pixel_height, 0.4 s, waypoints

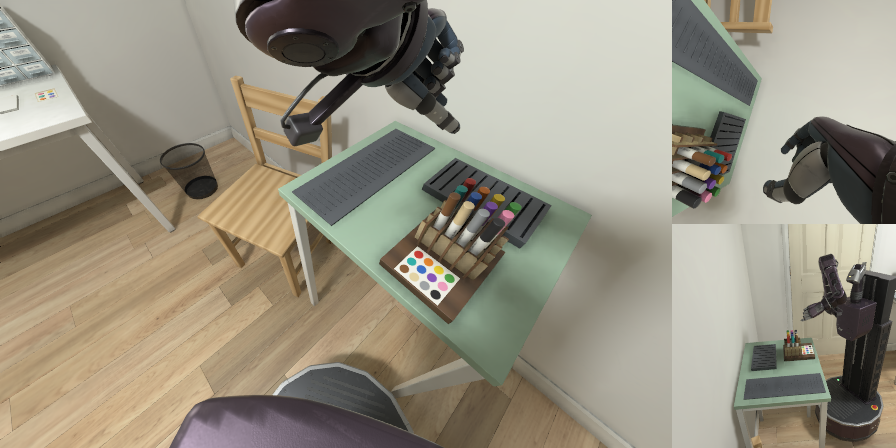R 119 133 261, 79 61 -2, 4 -2 100, 25, tips 13 13 104, 13 65 105, 5 37 62, -8 34 55, -18 33 50. Base. Camera 410, 0 79 61, 100 0 0

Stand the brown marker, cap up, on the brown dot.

done
